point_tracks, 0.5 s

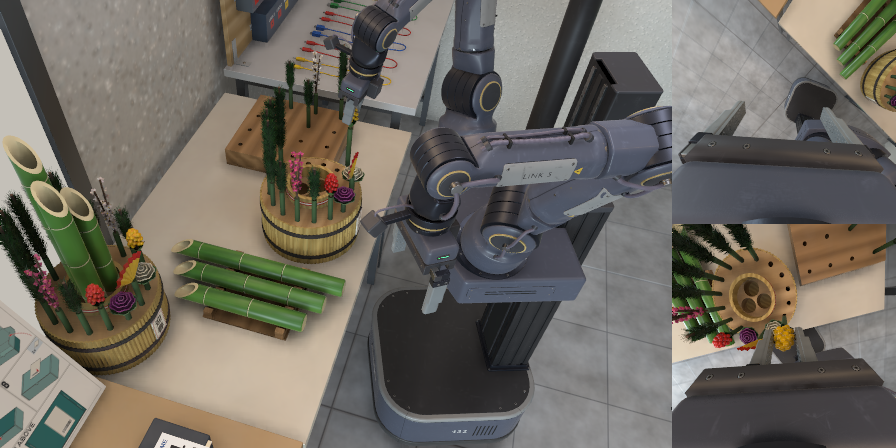R 35 -247 1319, -19 60 78, 45 -65 61, 30. L 118 76 892, -6 68 73, -31 -71 63, 110. Base. Camera 1142, 3 -67 -74
0: (362.6, 70.1, 1.225)
1: (345.5, 118.9, 1.303)
2: (355.4, 106.8, 1.334)
10: (427.0, 219.2, 0.804)
11: (396.9, 241.6, 0.933)
12: (430.4, 307.5, 0.851)
base: (0.000, 0.000, 0.000)

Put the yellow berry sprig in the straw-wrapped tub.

0: (363.5, 84.1, 1.249)
1: (347.0, 130.8, 1.328)
2: (356.1, 119.4, 1.357)
10: (427.1, 219.1, 0.804)
11: (397.0, 241.6, 0.933)
12: (430.5, 307.5, 0.851)
